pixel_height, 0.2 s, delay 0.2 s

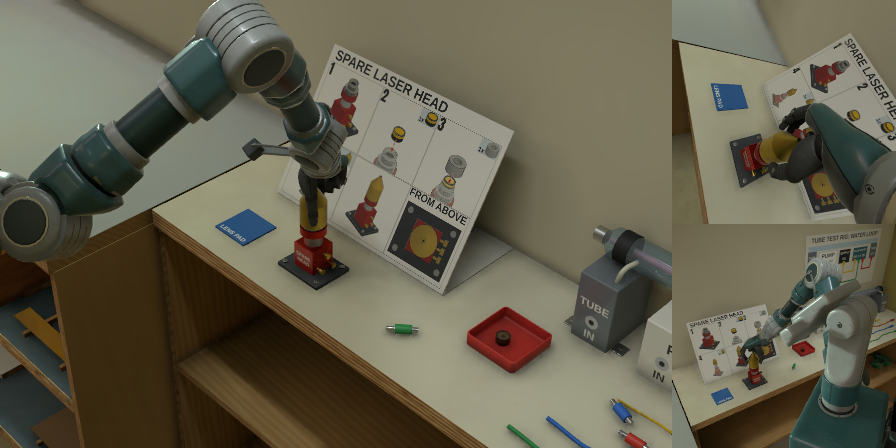R -24 1091 1532, 2 100 2, 3 -2 100, 56, tips 15 11 124, 24 82 125, 6 82 125, -10 40 64, -22 40 58. Base. Camera 1222, 1 59 81, 100 -1 0

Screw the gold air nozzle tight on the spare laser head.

R313206130499398500499t500500500i500500500m500500500r500500502l500500501 B500500500
